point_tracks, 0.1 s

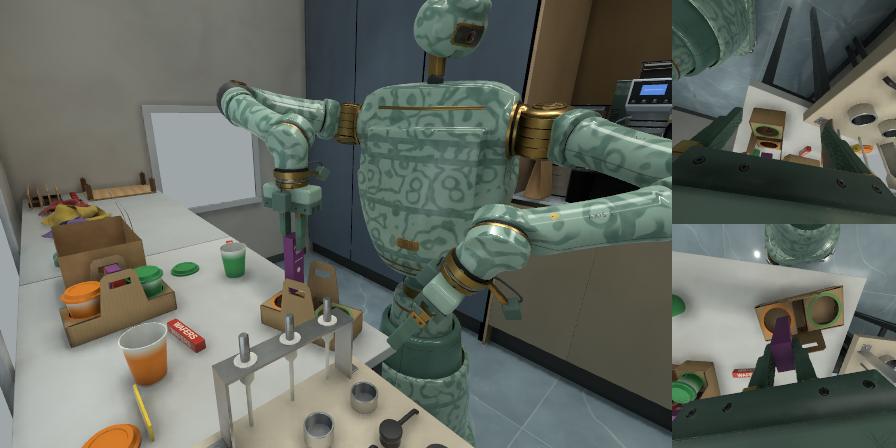R -88 37 707, -1 94 34, 87 18 -46, 23. L 128 165 572, -43 71 56, -59 24 -77, 110. Base. Camera 456, 1 -95 -32
0: (291.0, 184.3, 0.667)
1: (284.2, 238.8, 0.717)
2: (301.3, 243.0, 0.697)
10: (456.5, 277.5, 0.505)
11: (393.4, 341.1, 0.522)
12: (426.2, 304.9, 0.622)
base: (0.000, 0.000, 0.000)

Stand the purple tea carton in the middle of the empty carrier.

0: (302.8, 189.8, 0.656)
1: (295.5, 245.1, 0.705)
2: (312.3, 249.2, 0.686)
10: (456.8, 277.9, 0.504)
11: (393.6, 341.5, 0.522)
12: (426.4, 305.1, 0.621)
